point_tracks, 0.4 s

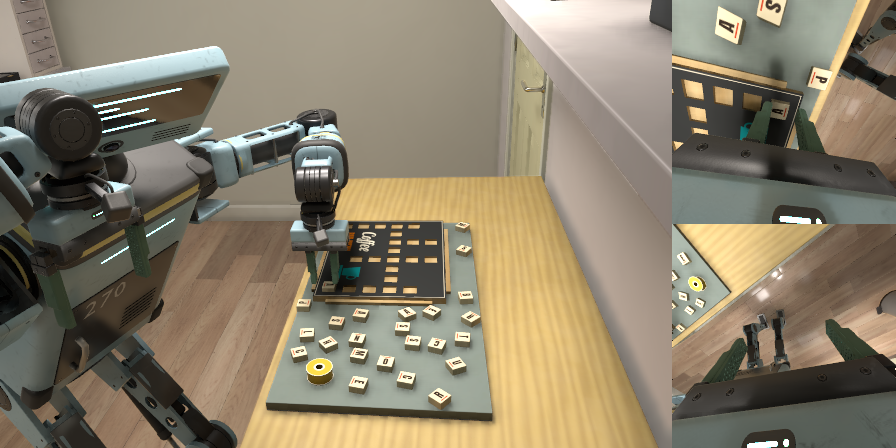R -279 81 727, 7 90 44, -47 42 -78, 110. L -24 110 1247, 8 90 43, -99 1 17, 33. Base. Camera 1505, -7 -90 -44
0: (79.4, 199.0, 0.674)
1: (143.6, 264.3, 0.777)
2: (60.6, 318.6, 0.676)
10: (318.1, 224.0, 1.196)
11: (311.0, 275.9, 1.252)
12: (336.3, 276.0, 1.243)
base: (0.000, 0.000, 0.000)

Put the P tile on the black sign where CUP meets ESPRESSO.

0: (79.4, 199.1, 0.674)
1: (143.6, 264.4, 0.777)
2: (60.7, 318.7, 0.676)
10: (298.8, 231.4, 1.165)
11: (291.0, 284.3, 1.220)
12: (318.0, 284.6, 1.212)
